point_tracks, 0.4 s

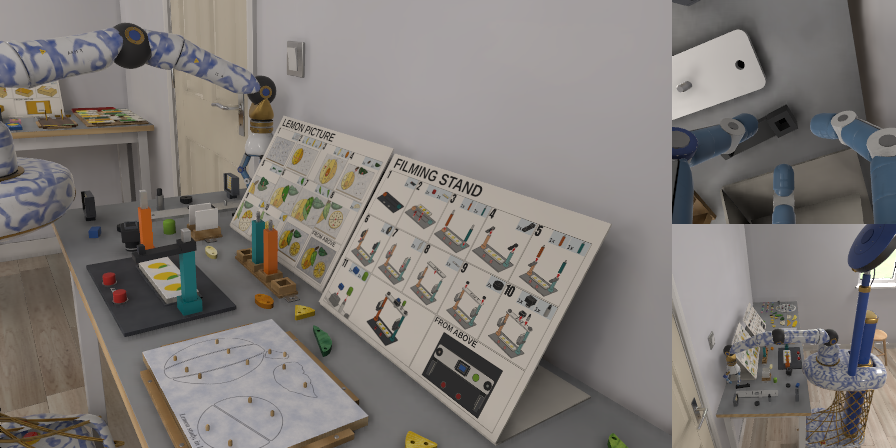R -196 -97 1485, -4 95 32, 95 13 -28, 47, tips 0 -31 146, 27 16 146, -27 16 146. Base. Camera 476, 4 -94 -33
0: (260.9, 141.6, 1.447)
1: (249.6, 185.2, 1.495)
2: (272.7, 188.0, 1.476)
3: (0.000, -0.031, 0.146)
4: (0.027, 0.016, 0.146)
5: (-0.027, 0.016, 0.146)
base: (0.000, 0.000, 0.000)

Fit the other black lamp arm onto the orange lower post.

0: (261.6, 142.3, 1.445)
1: (250.5, 185.7, 1.494)
2: (273.7, 188.6, 1.475)
4: (0.028, 0.016, 0.146)
